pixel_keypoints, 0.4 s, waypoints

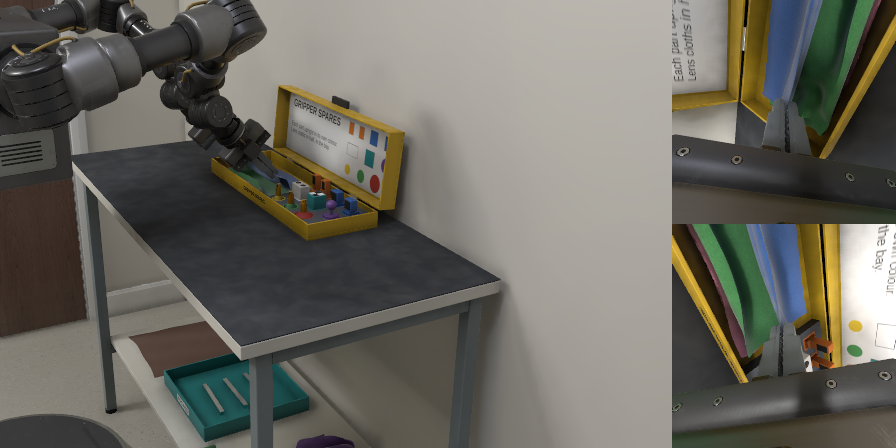R -148 -120 1870, 58 57 59, 64 -76 10, 2. L -243 -183 2024, 57 57 59, -65 75 -10, 2. Base. Camera 1436, 2 -93 -36

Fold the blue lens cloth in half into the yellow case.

R394380498428432499432424498 L363351499395400499398393499 B500500500
